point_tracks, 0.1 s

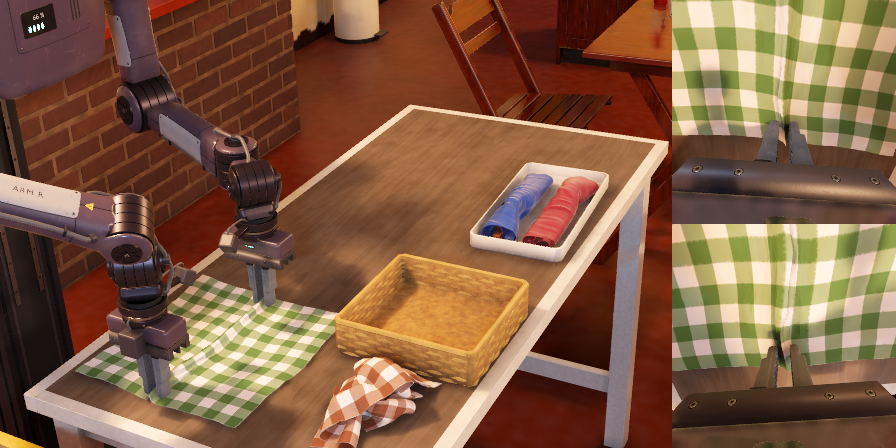R -262 237 1538, 6 89 45, 86 18 -47, 15. L -119 121 1750, 6 89 45, -86 -18 48, 12. Base. Camera 905, -6 -89 -45
0: (144.3, 315.3, 1.484)
1: (146.7, 382.0, 1.546)
2: (165.2, 388.1, 1.530)
10: (256.5, 231.6, 1.696)
11: (255.4, 293.5, 1.757)
12: (271.2, 297.6, 1.742)
base: (0.000, 0.000, 0.000)

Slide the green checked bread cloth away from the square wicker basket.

0: (144.1, 317.3, 1.485)
1: (147.2, 384.0, 1.546)
2: (164.0, 389.7, 1.532)
10: (256.9, 233.0, 1.697)
11: (255.6, 294.7, 1.758)
12: (271.3, 298.9, 1.744)
